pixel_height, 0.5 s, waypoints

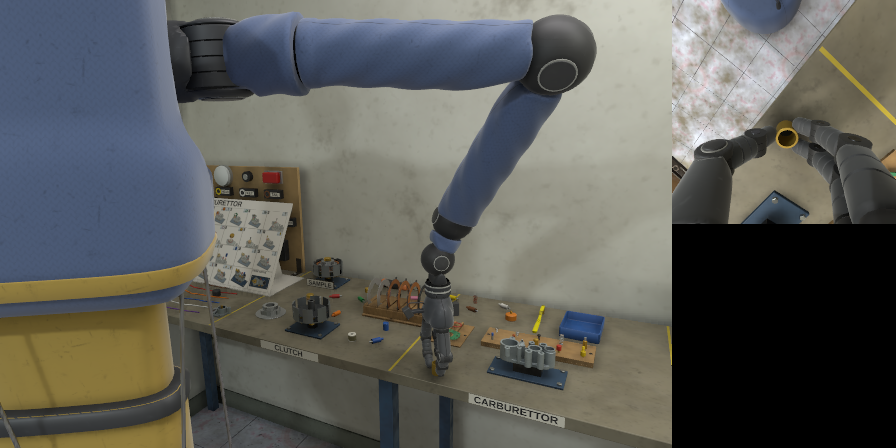R 220 600 1071, 1 100 1, -9 -1 100, 18, tips 0 -20 176, 15 20 178, -15 21 178. Base. Camera 632, -1 22 97, 100 4 0

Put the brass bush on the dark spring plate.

R419329103500500500485t500511496i500491497m500491497 B500500500
